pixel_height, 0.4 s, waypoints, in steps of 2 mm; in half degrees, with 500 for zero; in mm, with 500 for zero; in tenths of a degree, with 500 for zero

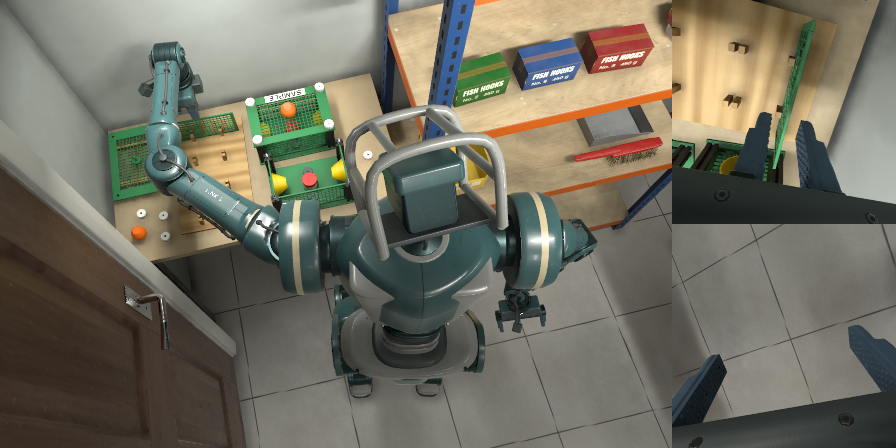R 469 1770 404, 25 92 -29, -97 24 -8, 110. L -435 1252 861, 0 100 0, -19 0 98, 24. Base. Camera 2205, -5 92 39, 100 5 0

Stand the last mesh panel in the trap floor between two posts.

L199118447 B500500500
